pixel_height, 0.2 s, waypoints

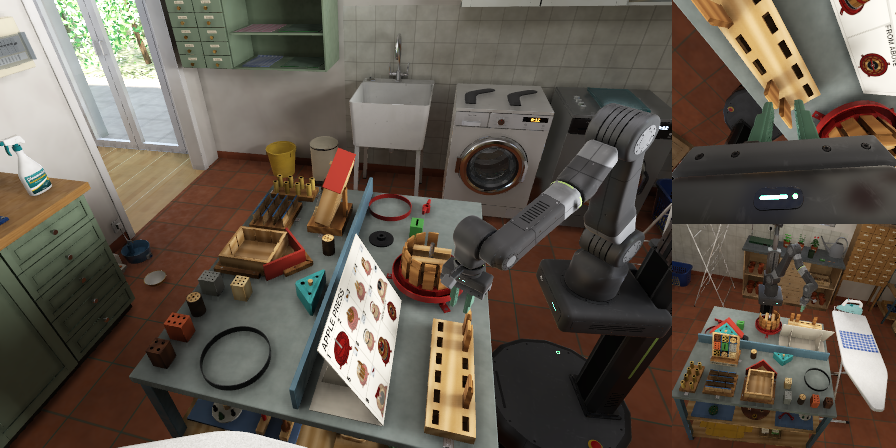R 288 766 680, 0 100 1, -74 0 67, 26. Base. Camera 979, -2 59 81, 100 4 0

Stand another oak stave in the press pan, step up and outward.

R465324212499479500500 B500500500
